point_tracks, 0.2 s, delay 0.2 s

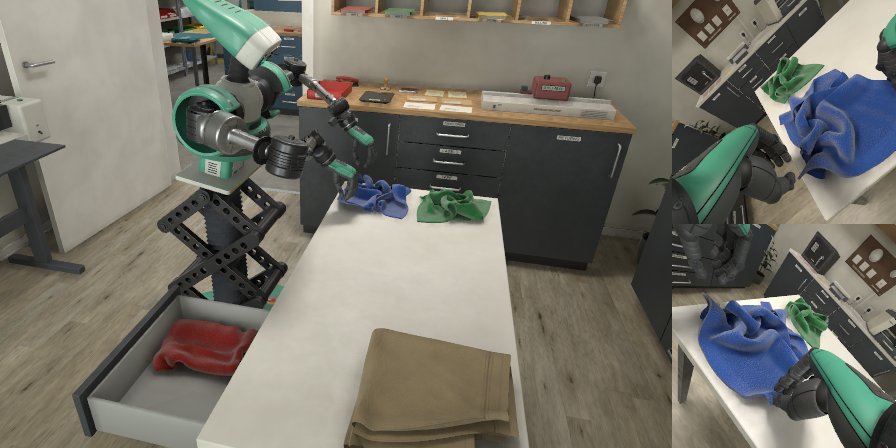R 31 -101 1652, 2 89 46, 99 -6 8, 1, tips 15 37 125, 21 53 126, 3 54 126, -13 47 122, -28 49 109. L 96 -226 1827, -2 89 46, -93 -19 31, 15, tips 15 -34 123, 21 -63 125, 4 -65 125, -12 -65 122, -27 -68 109. Base. Camera 1520, 2 -88 -47
0: (343.7, 159.4, 1.596)
1: (341.0, 193.2, 1.651)
2: (347.2, 192.9, 1.653)
3: (0.015, 0.037, 0.125)
4: (0.021, 0.053, 0.126)
5: (0.003, 0.054, 0.126)
6: (-0.013, 0.047, 0.122)
7: (-0.028, 0.049, 0.109)
10: (362.4, 131.1, 1.772)
11: (356.4, 161.7, 1.833)
12: (365.3, 163.1, 1.822)
13: (0.015, -0.034, 0.123)
14: (0.021, -0.063, 0.125)
15: (0.004, -0.065, 0.125)
16: (-0.012, -0.065, 0.122)
17: (-0.027, -0.068, 0.109)
base: (0.000, 0.000, 0.000)

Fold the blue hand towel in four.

0: (343.7, 159.3, 1.596)
1: (341.1, 193.2, 1.651)
2: (347.0, 192.9, 1.652)
3: (0.019, 0.072, 0.108)
4: (0.019, 0.030, 0.116)
5: (0.005, 0.042, 0.120)
6: (-0.013, 0.048, 0.122)
7: (-0.027, 0.049, 0.109)
10: (361.5, 139.3, 1.788)
11: (355.4, 169.3, 1.851)
12: (365.5, 171.0, 1.836)
13: (0.015, -0.029, 0.124)
14: (0.021, -0.064, 0.125)
17: (-0.027, -0.067, 0.109)
